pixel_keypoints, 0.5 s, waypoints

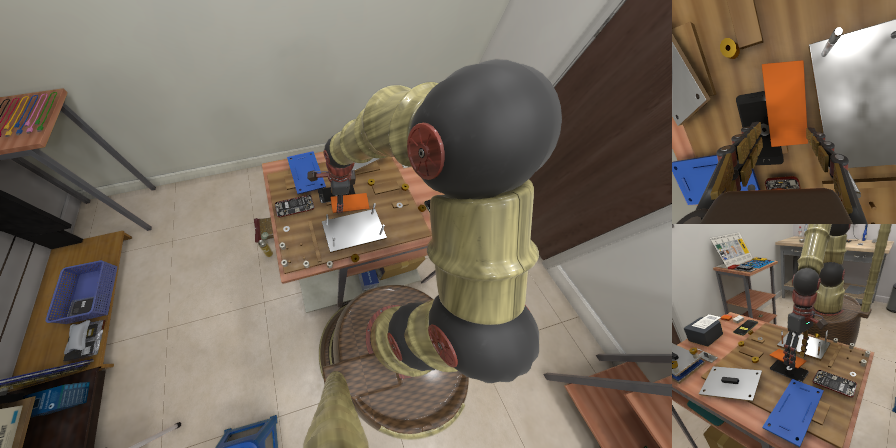R 8 -89 856, -1 33 94, 9 94 -33, 72. Camera 761, 0 -47 -88

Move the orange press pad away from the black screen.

R513440506509446505513481506
